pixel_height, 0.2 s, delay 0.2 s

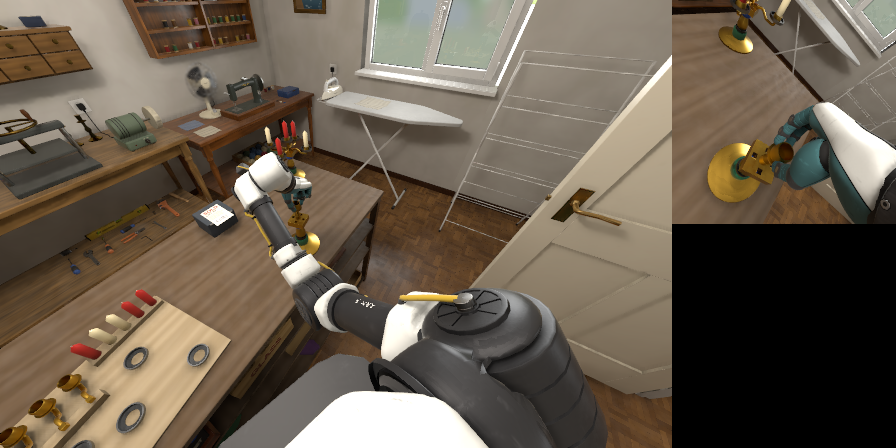R -133 486 558, -1 100 1, 33 -1 95, 21, tips 12 29 124, 24 62 125, 5 67 125, -10 41 60, -21 41 54. Base. Head -37 46. Camera 696, 0 72 70, 100 0 0

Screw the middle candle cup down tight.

R295205204499507500485t511532487i498486495m500482492r500501499l500500499 B500500500 E500500
